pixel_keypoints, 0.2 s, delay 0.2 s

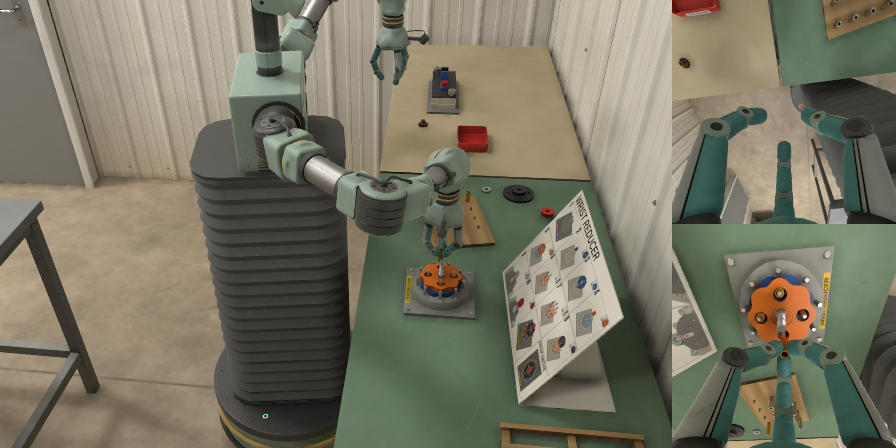R 257 63 1580, 3 81 59, -74 -37 55, 6, tips 0 -10 146, 10 6 146, -11 6 146. L 164 -431 1894, 4 81 59, 25 56 -79, 45, tips 0 31 147, 27 -15 147, -27 -15 147. Base. Camera 1965, -4 -81 -59

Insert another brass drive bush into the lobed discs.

R607477501608539502601535500t500510495i487492492m513492493 L555218500559284502552273498t500500500i500500500m500501500 B500500500
